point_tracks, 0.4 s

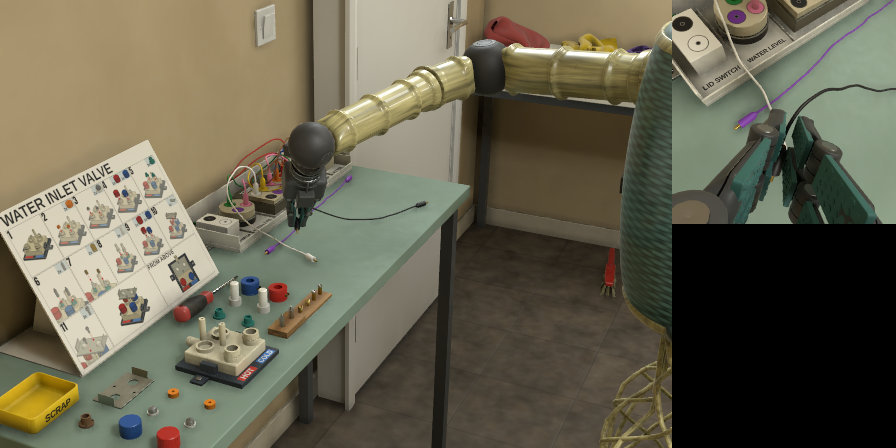R -80 -24 2011, -15 53 84, 98 -1 18, 10. Base. Camera 906, 0 -91 -41
0: (303.1, 178.2, 1.910)
1: (288.6, 211.4, 2.008)
2: (303.1, 211.3, 2.014)
base: (0.000, 0.000, 0.000)

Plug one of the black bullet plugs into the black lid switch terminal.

0: (288.7, 185.4, 1.936)
1: (260.9, 200.7, 2.035)
2: (269.6, 199.4, 2.045)
